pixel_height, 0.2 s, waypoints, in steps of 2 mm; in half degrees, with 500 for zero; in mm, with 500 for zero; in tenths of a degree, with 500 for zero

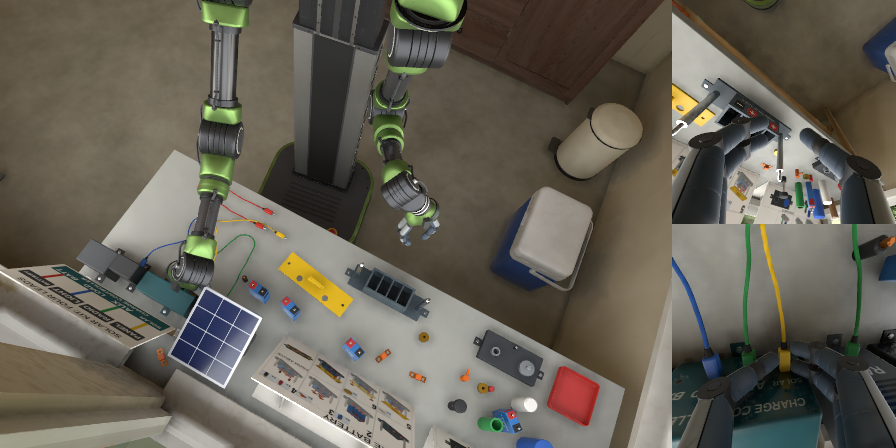R -302 1364 302, 9 99 -13, 90 -13 -41, 11, tips 0 -14 143, 12 15 145, -12 14 145. L 324 1234 437, 8 97 -25, 98 -3 17, 34, tips 0 26 146, 12 -25 147, -12 -25 147. Base. Camera 2175, 7 93 35, 100 -8 0

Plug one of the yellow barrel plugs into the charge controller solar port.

R197280417501487501502t500499499i500501499m500501500 L415236470501500500501t500500500i500500500m500500500 B500500500
